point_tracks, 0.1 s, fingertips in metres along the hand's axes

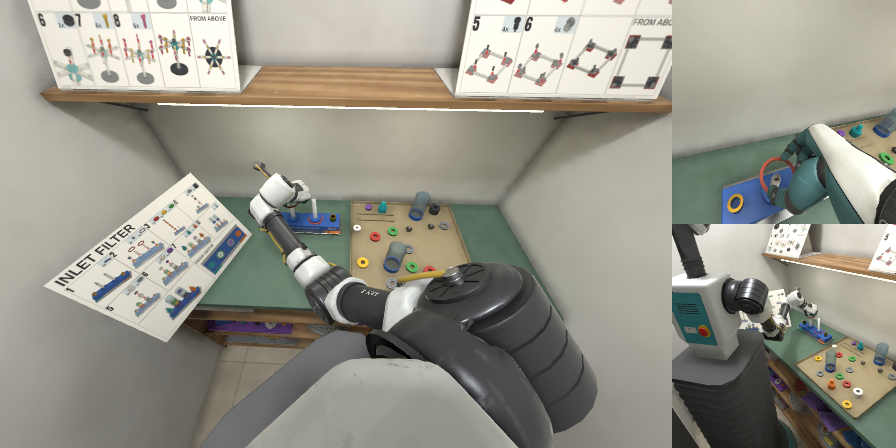R -163 -90 825, -34 37 87, 65 -58 50, 26, tips 15 17 124, 15 71 125, 6 44 65, -10 43 57, -22 41 52. Base. Head -38 50. Camera 720, 0 -64 -77
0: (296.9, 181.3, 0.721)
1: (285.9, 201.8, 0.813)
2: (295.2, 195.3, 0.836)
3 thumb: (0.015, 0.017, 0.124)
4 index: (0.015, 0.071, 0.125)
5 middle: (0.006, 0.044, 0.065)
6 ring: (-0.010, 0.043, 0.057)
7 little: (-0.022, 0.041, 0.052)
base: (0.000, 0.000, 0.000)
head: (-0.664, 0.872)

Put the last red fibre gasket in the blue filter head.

0: (298.8, 189.3, 0.742)
1: (288.7, 206.4, 0.839)
2: (294.8, 202.0, 0.854)
3 thumb: (0.015, 0.022, 0.123)
4 index: (0.015, 0.067, 0.124)
7 little: (-0.021, 0.041, 0.052)
